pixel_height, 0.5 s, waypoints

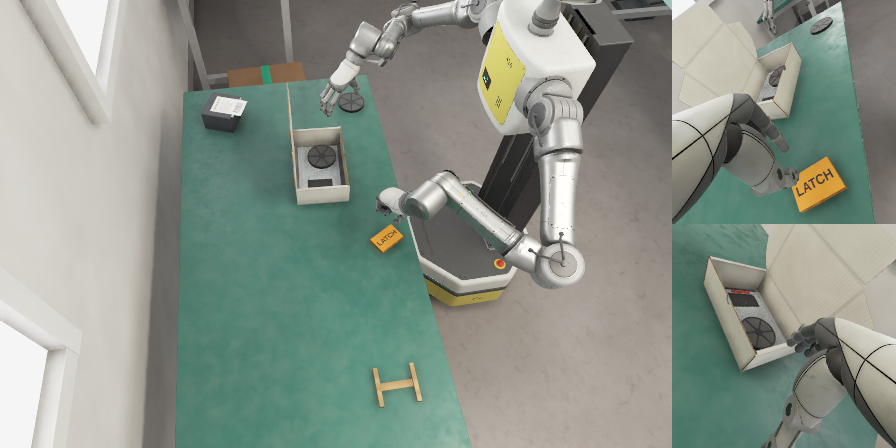R 37 1165 1248, -1 100 0, -74 0 -67, 104, tips 8 -20 127, 24 123 129, 6 123 129, -11 123 126. L 178 1169 784, 0 100 1, 64 0 -77, 13, tips 15 -30 134, 16 -71 135, 7 -47 80, -11 -43 71. Base. Camera 1296, 1 84 54, 100 -1 0

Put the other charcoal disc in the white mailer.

R351084122500461499500t500500500i500500500m500500500 L391214127500500500499t500500500i500500500m500500500r500500500 B500500500
